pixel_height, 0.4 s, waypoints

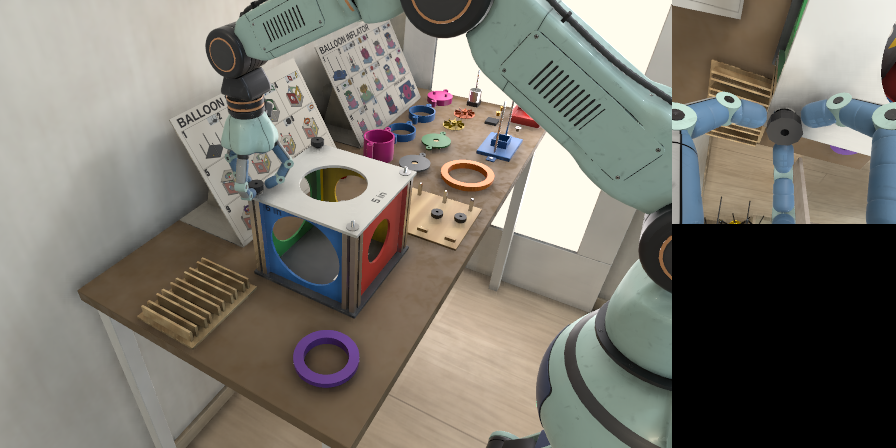R -145 489 751, 0 100 0, 75 0 -66, 31, tips 0 -24 132, 20 12 133, -21 11 133. Base. Camera 690, 0 60 80, 100 0 0

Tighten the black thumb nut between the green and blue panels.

R255188201500504500490t500505500i496498500m505498499 B500500500
